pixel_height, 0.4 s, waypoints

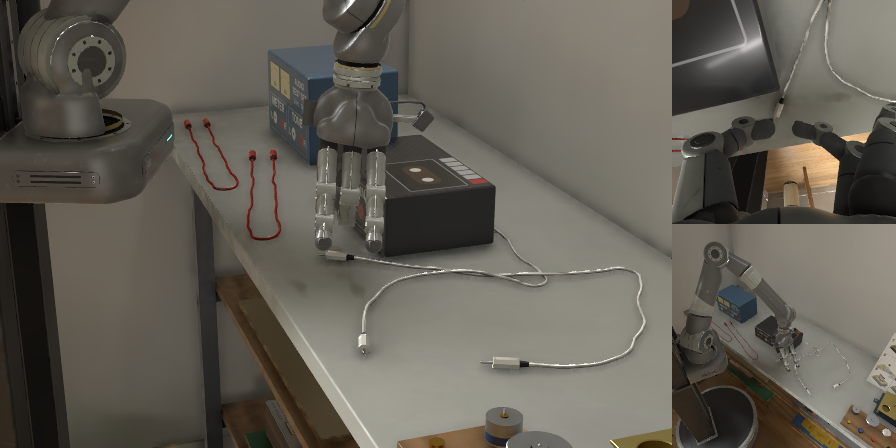R 7 506 1377, -9 100 -3, 3 -2 -100, 20, tips 0 -23 158, 30 124 158, 0 20 160, -30 121 160. Base. Camera 571, 0 35 94, 100 1 0

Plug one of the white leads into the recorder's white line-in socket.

R343215065501500500499t500500500i500502498m500500500r500504496 B500500500
